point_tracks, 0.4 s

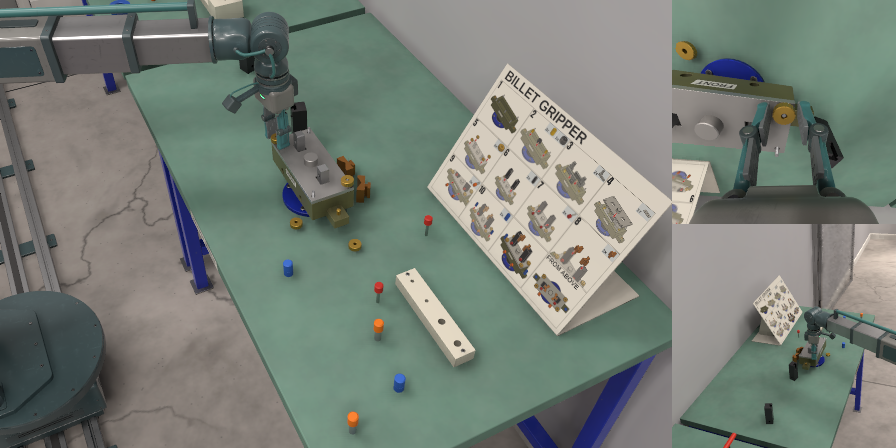R -120 -180 1431, 0 69 73, -60 -58 55, 31. Base. Camera 1027, 0 -69 -73
0: (272.5, 86.2, 1.343)
1: (283.2, 141.5, 1.417)
2: (269.2, 128.5, 1.445)
base: (0.000, 0.000, 0.000)

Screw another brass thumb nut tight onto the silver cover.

0: (272.4, 86.1, 1.343)
1: (288.6, 134.3, 1.432)
2: (263.4, 135.4, 1.429)
